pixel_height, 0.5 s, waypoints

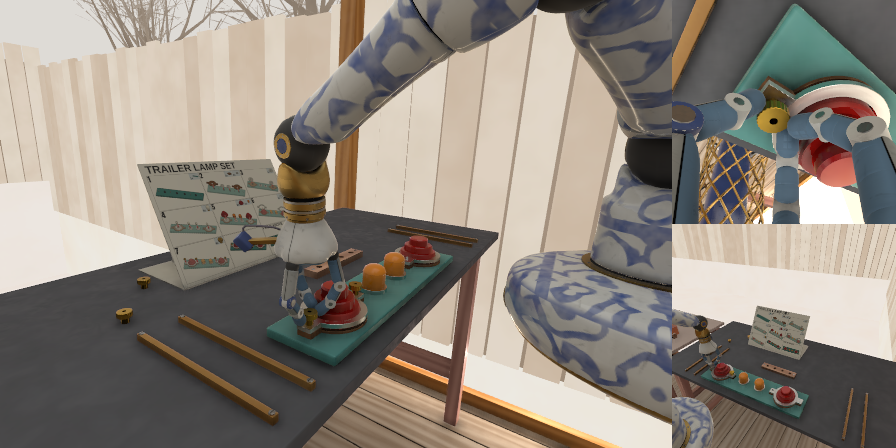R -33 259 510, 5 99 9, 44 -10 89, 19, tips 0 -24 146, 1 11 139, -13 11 145. Base. Camera 319, 1 23 97, 100 -3 0

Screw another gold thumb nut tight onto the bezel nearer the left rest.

R308308060500500500510t500499500i515502506m493501500 B500500500
